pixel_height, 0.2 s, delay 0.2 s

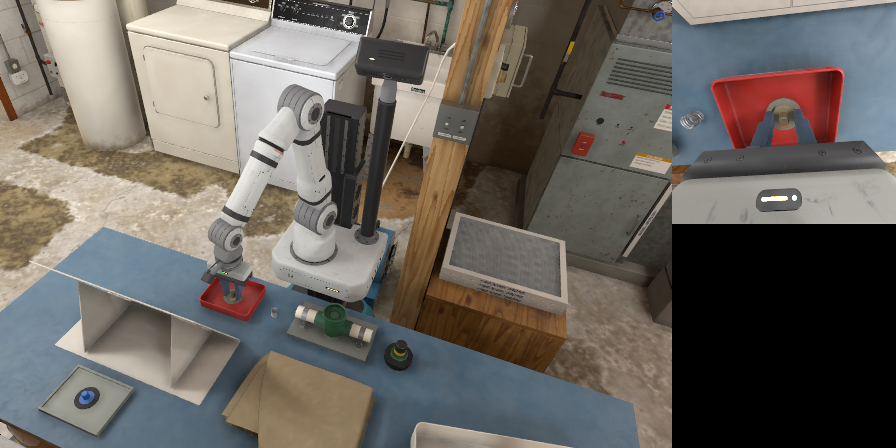R -225 990 837, -1 100 -1, -94 0 35, 29. Base. Camera 1013, 4 65 76, 100 -7 0

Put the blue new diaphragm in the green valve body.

R231285052500500500500
